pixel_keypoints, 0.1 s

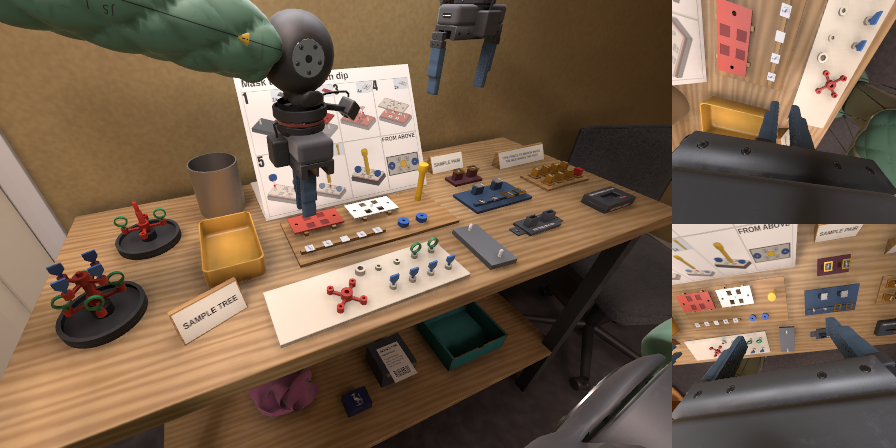R 227 -263 579, 0 81 58, 88 -28 39, 110. L -47 -30 484, 0 81 58, 43 53 -73, 16. Camera 391, 0 -81 -58

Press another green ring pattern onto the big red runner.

R636173500 L504356509509476508499460508
